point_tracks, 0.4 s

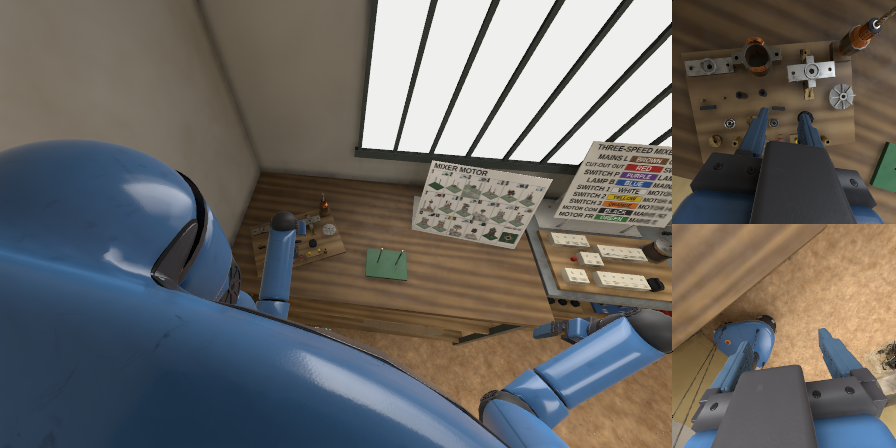R 592 318 650, 0 53 85, 87 42 -26, 94. L -152 30 931, -1 13 99, 100 -3 1, 44. Base. Head 30 58. Camera 922, 0 -53 -85
0: (599.9, 336.6, 0.549)
1: (535.2, 331.2, 0.665)
2: (582.8, 355.0, 0.635)
10: (289.3, 227.2, 0.812)
11: (303.3, 230.6, 0.931)
12: (286.5, 231.1, 0.931)
base: (0.000, 0.000, 0.000)
head: (0.523, 1.012)

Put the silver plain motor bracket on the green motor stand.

0: (599.9, 336.5, 0.549)
1: (535.2, 331.2, 0.666)
2: (582.8, 355.0, 0.635)
10: (265.7, 226.8, 0.849)
11: (279.8, 226.7, 0.971)
12: (264.4, 228.6, 0.966)
